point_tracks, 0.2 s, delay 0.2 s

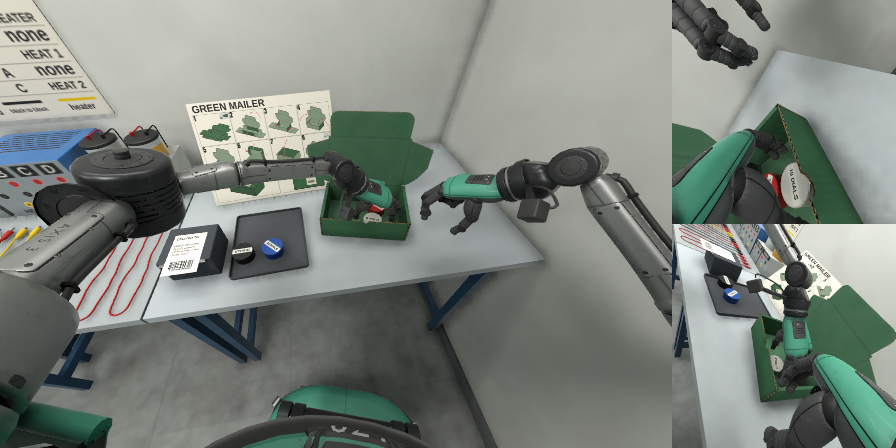R 230 -6 490, -6 62 78, -76 -54 37, 50, tips 15 15 124, 24 80 125, 6 79 125, -10 40 67, -22 39 59. L 108 -23 642, 1 44 90, -100 1 0, 85, tips 15 3 124, 24 -97 126, 7 -96 126, -10 -40 65, -21 -39 59. Base. Head 8 42. Camera 509, -2 -66 -75
0: (469.2, 177.3, 0.396)
1: (455.3, 228.9, 0.477)
2: (425.5, 211.8, 0.503)
3: (0.015, 0.015, 0.124)
4: (0.024, 0.080, 0.125)
5: (0.006, 0.079, 0.125)
6: (-0.010, 0.040, 0.067)
7: (-0.022, 0.039, 0.059)
10: (379.9, 191.0, 0.535)
11: (354.3, 215.0, 0.643)
12: (390.8, 214.8, 0.642)
13: (0.015, 0.003, 0.124)
14: (0.024, -0.097, 0.126)
15: (0.007, -0.096, 0.126)
16: (-0.010, -0.040, 0.065)
17: (-0.021, -0.039, 0.059)
base: (0.000, 0.000, 0.000)
head: (0.140, 0.734)

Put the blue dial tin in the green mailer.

0: (469.3, 177.3, 0.396)
1: (455.5, 228.9, 0.477)
2: (425.5, 211.8, 0.502)
7: (-0.021, 0.039, 0.058)
10: (370.3, 165.2, 0.472)
11: (342.6, 198.5, 0.575)
12: (382.5, 195.2, 0.583)
13: (0.015, 0.004, 0.124)
14: (0.024, -0.096, 0.126)
